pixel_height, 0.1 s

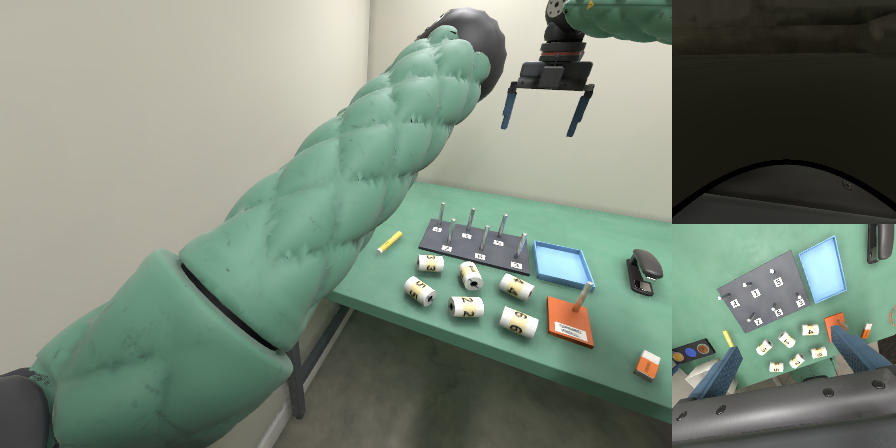R 426 134 644, 0 100 0, 79 0 -61, 110. L -42 436 842, 0 100 0, 65 0 76, 52. Camera 472, 0 50 87, 100 1 0

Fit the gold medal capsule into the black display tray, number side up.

R536125338500500500500 L325200073500500500518
